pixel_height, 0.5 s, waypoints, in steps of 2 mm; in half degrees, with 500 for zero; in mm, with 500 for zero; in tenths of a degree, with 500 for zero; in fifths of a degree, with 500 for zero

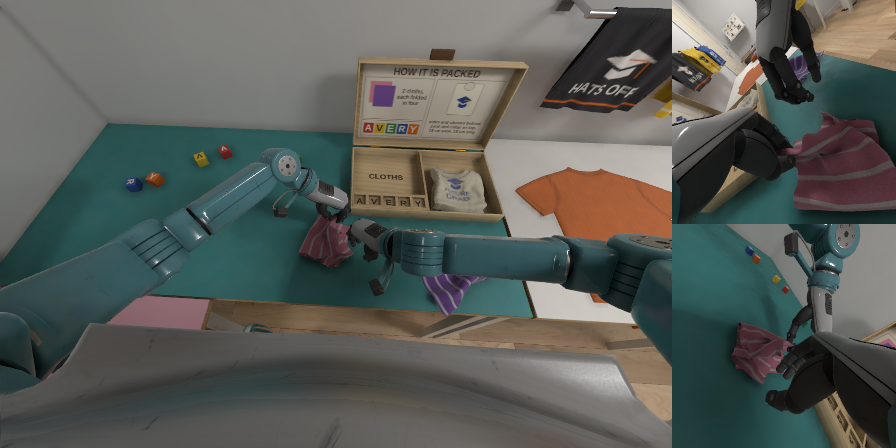R 60 562 255, -4 100 6, -56 -7 83, 30, tips 15 24 124, 21 69 125, 4 69 126. L -6 582 354, 3 100 0, -100 3 -1, 0, tips 15 -42 122, 21 -57 124, 4 -55 124. Base. Head 3 60. Camera 1418, 0 87 50, 100 0 0

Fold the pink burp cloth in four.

R353247421498511499498t500501500i500499500m500500500 L319212427499476499501t501492497i500508497m500502499 B500500500
